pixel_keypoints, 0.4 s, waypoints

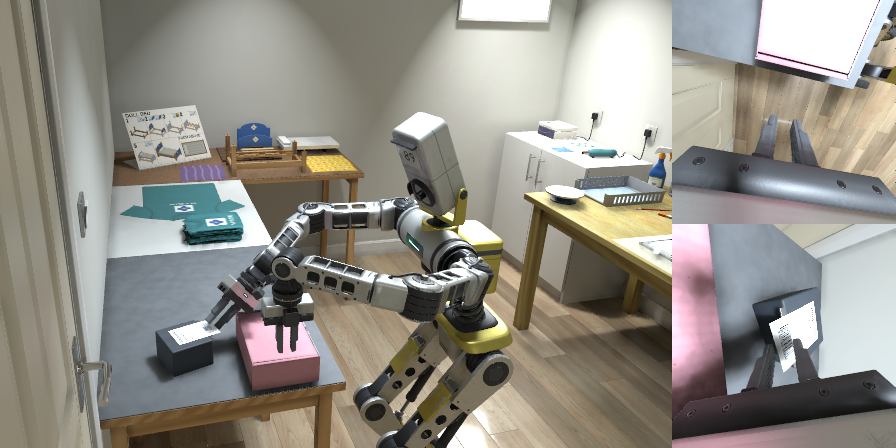R -325 262 1629, -65 74 -18, -49 -59 -64, 26. L -113 279 1397, -5 92 38, 96 -7 29, 19. Base. Camera 955, 4 -93 -38

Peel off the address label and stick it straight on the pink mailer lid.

R407593497379647492373641502 L451612500458679500442682500 B500500500
